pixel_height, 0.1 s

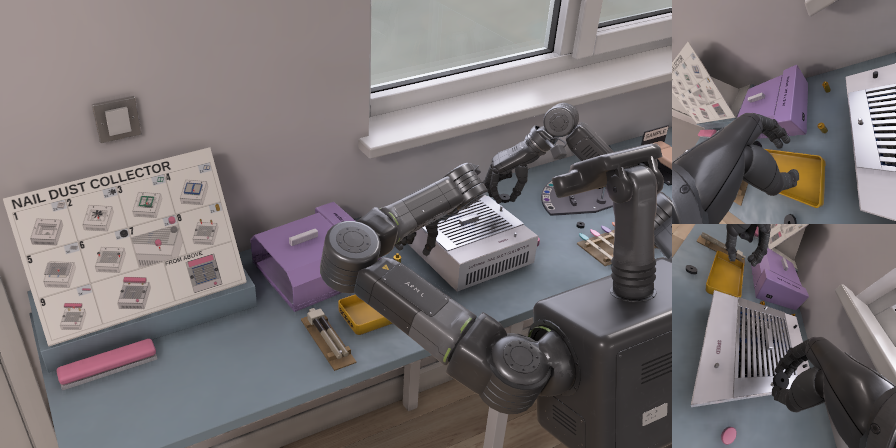R 383 967 1496, 0 100 0, -100 0 7, 17, tips 15 30 125, 24 62 125, 6 64 125, -10 43 56, -22 41 51. L 151 965 1300, 1 100 3, 87 1 -49, 42, tips 15 -19 124, 24 -75 125, 7 -76 125, -10 -40 66, -21 -38 59. Base. Camera 1099, -1 57 82, 100 2 0

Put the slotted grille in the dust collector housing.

R503196128501500500485t503521493i498487495m499490495r500500500l500500500 L419262134498484501500t500500500m500501500r500500500l500500499 B500500500
